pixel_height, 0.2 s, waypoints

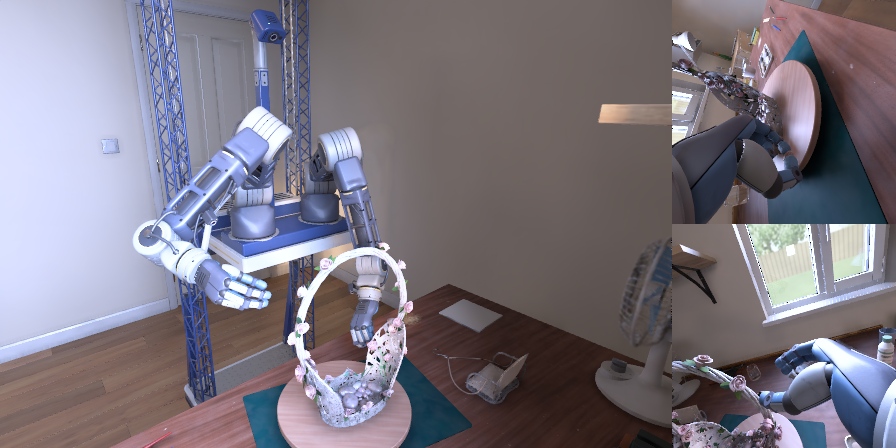R -132 314 603, 88 42 23, 25 0 -97, 36, tips 13 15 105, 20 63 105, 5 64 105, -9 34 56. L 80 596 842, 27 95 -16, 56 -2 83, 2, tips 15 -26 90, 16 -44 92, 5 -37 56, -8 -35 50. Camera 678, 0 30 95, 100 0 0

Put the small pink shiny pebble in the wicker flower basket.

Rt500500500i500500500m500500500r500500500 L353343105496489496499t499498499i501504497m500500500r500500500
